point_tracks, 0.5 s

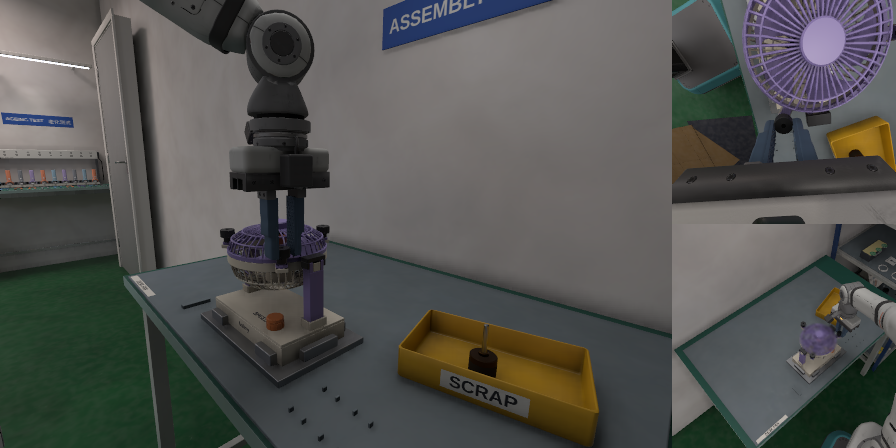R -66 29 414, -1 98 19, 79 -11 61, 21. Base. Camera 275, 1 -98 -19
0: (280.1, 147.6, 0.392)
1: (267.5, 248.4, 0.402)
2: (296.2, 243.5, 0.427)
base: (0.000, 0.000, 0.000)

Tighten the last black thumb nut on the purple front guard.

0: (275.5, 146.9, 0.391)
1: (268.4, 243.8, 0.421)
2: (287.3, 247.0, 0.406)
